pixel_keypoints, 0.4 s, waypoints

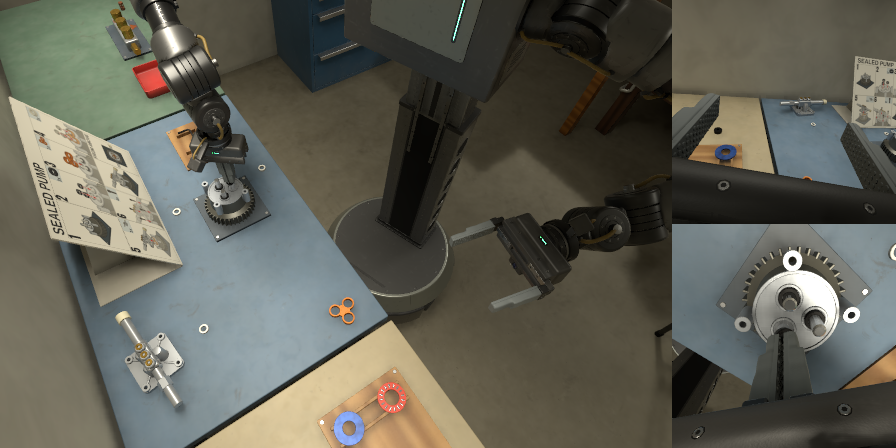R -252 -112 957, -1 54 84, -100 -7 3, 2. L 217 72 625, -94 31 -13, -33 -77 55, 110. Base. Camera 868, 1 -54 -84

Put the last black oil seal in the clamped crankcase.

R382375503399429502387428502 L707531500 B500500500
